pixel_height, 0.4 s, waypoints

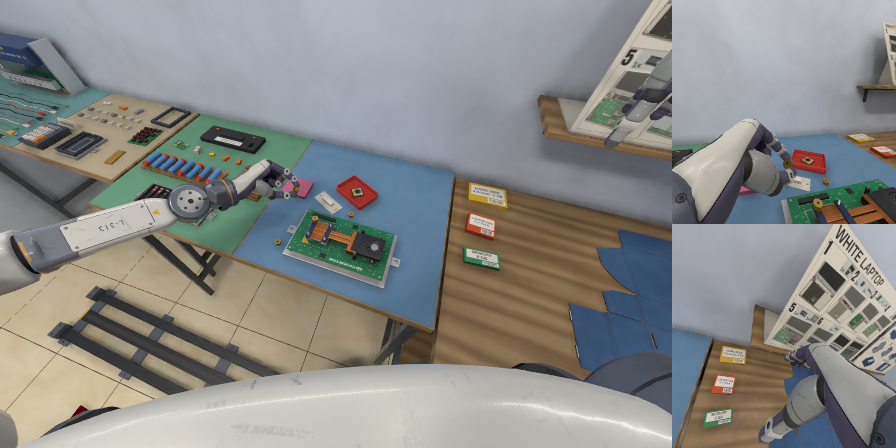R 416 197 325, 0 100 0, 73 0 68, 96, tips 15 -12 123, 21 106 124, 4 106 125, -13 107 122, -28 104 102. L -104 429 420, 77 62 12, -21 44 -87, 3, tips 16 -33 124, 16 -58 125, 7 -45 63, -10 -42 56, -22 -42 51. Base. Head -5 54. Camera 564, 0 81 59, 100 0 0

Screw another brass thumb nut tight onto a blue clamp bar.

R625121367 L294191142469466479497t500490497i502510496m500500500r500501501l501500500 B500500500
